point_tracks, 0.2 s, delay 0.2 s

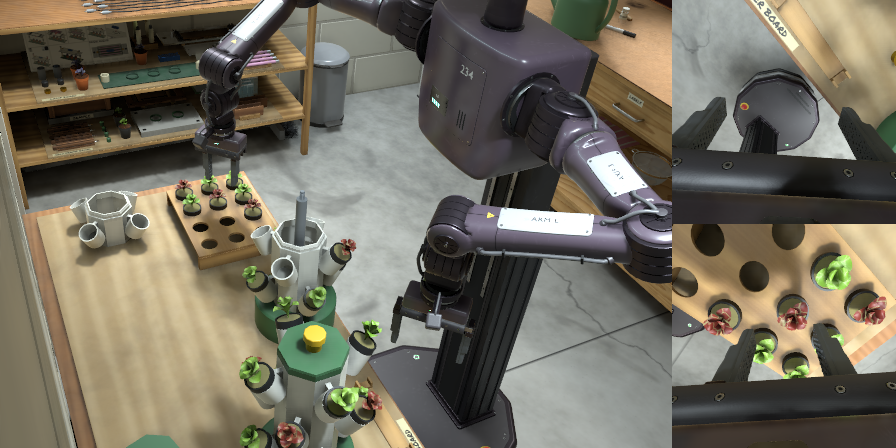R -273 -113 1720, -8 78 61, -95 -25 20, 55. L 164 216 1286, -8 78 62, -94 -27 22, 110. Base. Camera 1138, 8 -78 -62
0: (219.6, 132.3, 1.646)
1: (235.0, 179.4, 1.712)
2: (206.2, 171.8, 1.727)
10: (437.9, 295.5, 1.212)
11: (391.9, 332.9, 1.300)
12: (462.2, 355.2, 1.272)
base: (0.000, 0.000, 0.000)

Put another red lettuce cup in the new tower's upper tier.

0: (216.5, 131.2, 1.653)
1: (231.8, 178.4, 1.719)
2: (203.4, 170.5, 1.735)
10: (438.2, 295.4, 1.211)
11: (392.1, 332.7, 1.299)
12: (462.3, 355.1, 1.271)
